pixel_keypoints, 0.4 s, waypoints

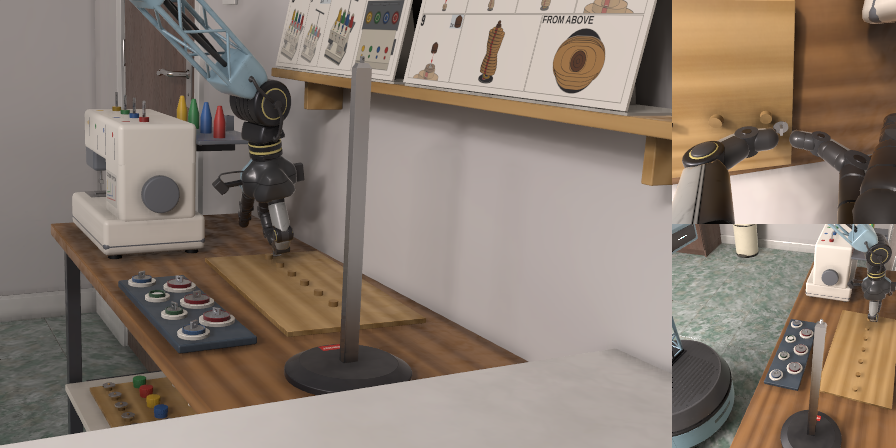R -111 42 1679, 8 93 37, -33 -33 89, 13, tips 0 -19 157, 30 125 157, 0 17 160, -30 125 157. Camera 418, 4 -98 -21

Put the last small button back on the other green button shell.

R434449501442545501437535501t500500500i500500500m500500500r500500500
